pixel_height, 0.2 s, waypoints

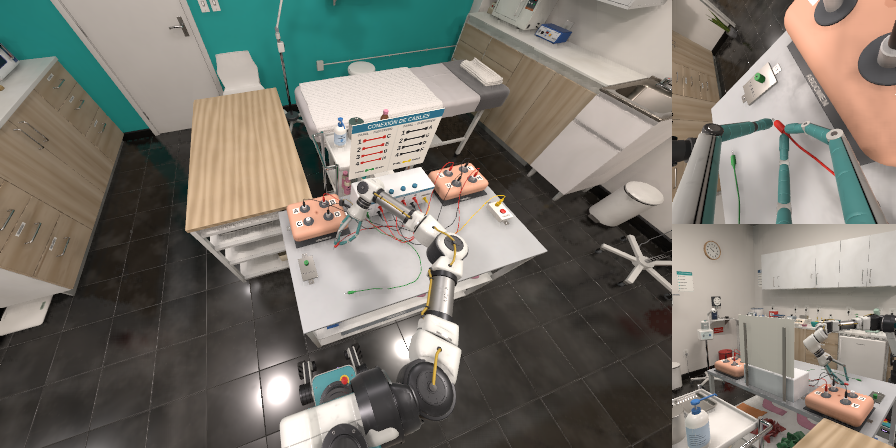R 12 910 495, -47 76 -44, 53 64 55, 17, tips 0 -26 200, 7 4 200, -8 5 201. Base. Camera 975, 0 84 55, 100 0 0

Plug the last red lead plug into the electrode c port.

R337239074506499497485i491500498m509497497 B500500500
